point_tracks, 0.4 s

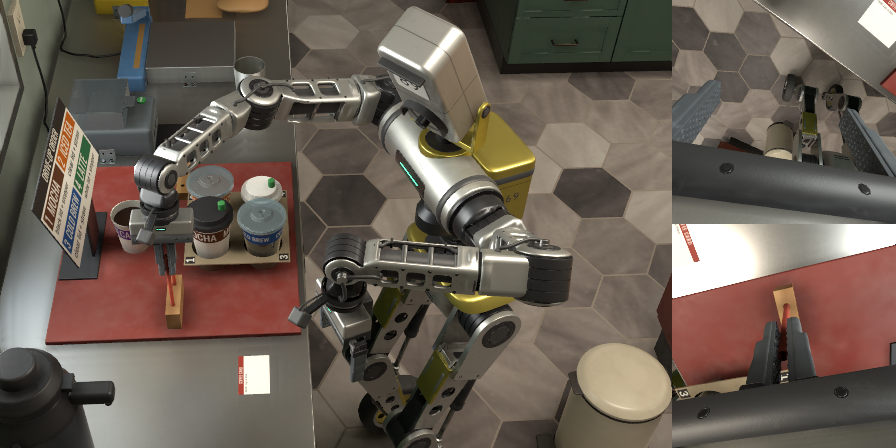R -317 82 1755, -1 81 59, -100 3 -7, 8. L 9 201 1525, -3 71 70, -40 -65 65, 110. Base. Camera 1461, 3 -71 -70
0: (160.1, 214.5, 1.685)
1: (173.7, 266.1, 1.756)
2: (158.8, 266.7, 1.754)
10: (342.5, 297.5, 1.441)
11: (324.5, 317.5, 1.567)
12: (356.9, 375.8, 1.483)
base: (0.000, 0.000, 0.000)

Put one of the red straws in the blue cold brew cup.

0: (157.9, 196.8, 1.655)
1: (172.0, 250.1, 1.727)
2: (156.3, 250.7, 1.725)
